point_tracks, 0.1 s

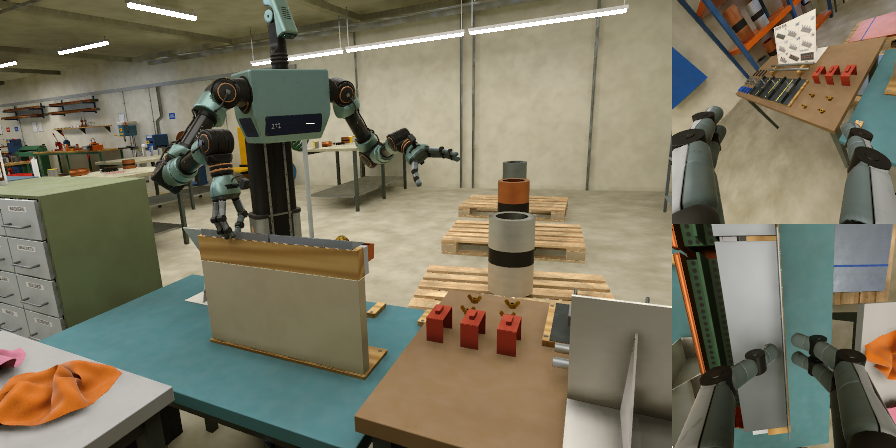R -268 20 1178, 18 98 7, -49 15 -86, 14, tips 0 -15 144, 12 16 146, -12 16 146. L 328 -179 1471, 41 55 -73, -81 59 -2, 126, tips 0 75 145, 12 -74 147, -12 -74 147. Base. Camera 614, -6 -97 -23
0: (223.8, 185.4, 1.170)
1: (237.0, 229.7, 1.193)
2: (228.0, 231.8, 1.164)
3: (0.000, -0.015, 0.144)
4: (0.012, 0.016, 0.146)
5: (-0.012, 0.016, 0.146)
10: (415.7, 152.3, 1.559)
11: (417.6, 181.4, 1.470)
12: (453.7, 155.1, 1.472)
13: (0.000, 0.075, 0.145)
14: (0.012, -0.074, 0.147)
15: (-0.012, -0.074, 0.147)
base: (0.000, 0.000, 0.000)

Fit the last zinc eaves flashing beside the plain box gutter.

0: (223.9, 184.9, 1.170)
1: (238.4, 229.0, 1.197)
2: (226.8, 231.7, 1.160)
3: (0.000, -0.024, 0.146)
4: (0.012, 0.017, 0.146)
5: (-0.012, 0.017, 0.146)
10: (415.8, 152.3, 1.558)
11: (417.7, 181.4, 1.470)
12: (453.7, 155.2, 1.472)
